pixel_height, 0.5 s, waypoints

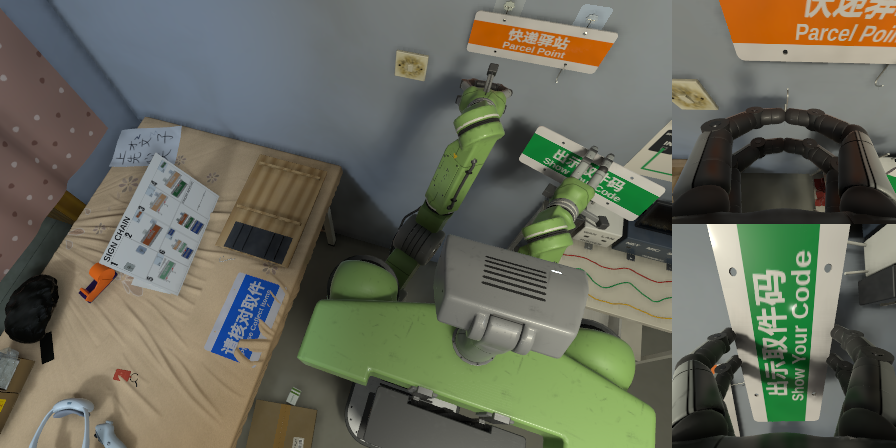R 519 855 511, 61 30 74, -19 96 -23, 104, tips 18 -61 148, 18 59 147, -18 59 147, -18 -60 147. L 296 770 698, 29 51 81, 94 0 -33, 0, tips 18 7 130, 18 -6 130, -18 -5 130, -18 6 130. Base. Camera 1416, -6 90 43, 100 7 0

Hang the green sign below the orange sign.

R584173560500500500485t500520501i500463499m500461499r500542499 L488071663472491512500t500497498i500507496m500507496r500493496
